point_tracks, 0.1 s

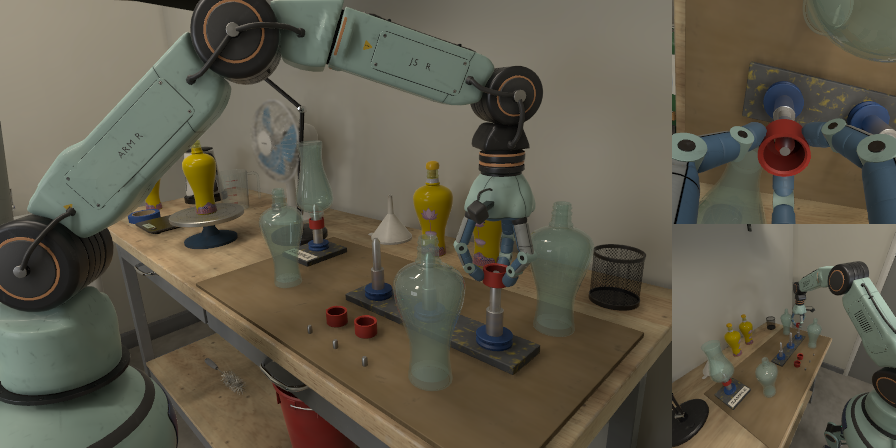R 238 71 666, 6 95 29, -40 -24 88, 32, tips 0 -24 146, 20 12 146, -21 12 145. Base. Camera 419, -7 -95 -29
0: (499.1, 191.7, 0.631)
1: (508.7, 276.8, 0.643)
2: (483.5, 265.1, 0.689)
3: (0.000, -0.024, 0.146)
4: (0.020, 0.012, 0.146)
5: (-0.021, 0.012, 0.145)
base: (0.000, 0.000, 0.000)

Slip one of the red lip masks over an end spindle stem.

0: (498.5, 211.1, 0.639)
1: (504.3, 292.9, 0.658)
2: (486.6, 283.8, 0.690)
3: (0.000, -0.006, 0.137)
4: (-0.002, -0.001, 0.133)
5: (0.002, -0.001, 0.133)
